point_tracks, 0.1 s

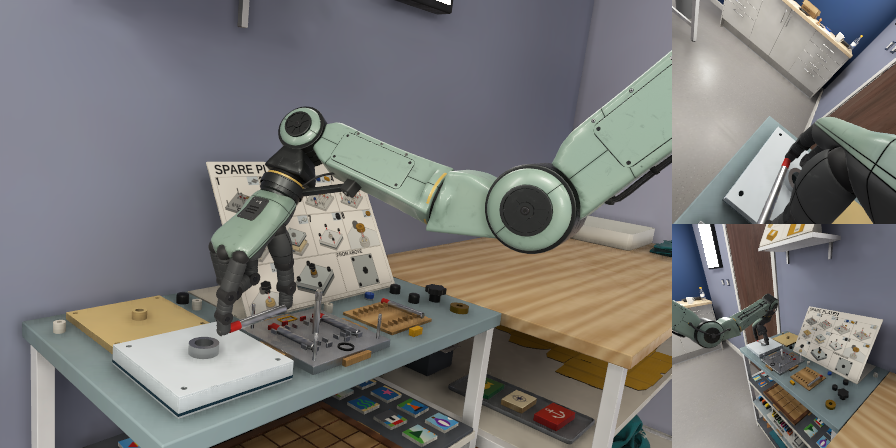R -113 121 801, -2 96 27, -66 19 -72, 65, tips 20 -1 149, 20 112 150, 8 53 77, -14 51 68. Base. Camera 377, 9 -98 -19
0: (252.7, 226.8, 0.768)
1: (276.6, 300.4, 0.831)
2: (230.4, 318.5, 0.770)
3: (0.020, -0.001, 0.149)
4: (0.020, 0.112, 0.150)
5: (0.008, 0.053, 0.077)
6: (-0.014, 0.051, 0.068)
base: (0.000, 0.000, 0.000)

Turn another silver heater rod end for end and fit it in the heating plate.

0: (257.8, 224.8, 0.783)
1: (287.1, 296.9, 0.839)
2: (242.8, 310.0, 0.806)
3: (0.020, 0.018, 0.150)
4: (0.021, 0.093, 0.151)
5: (0.008, 0.053, 0.076)
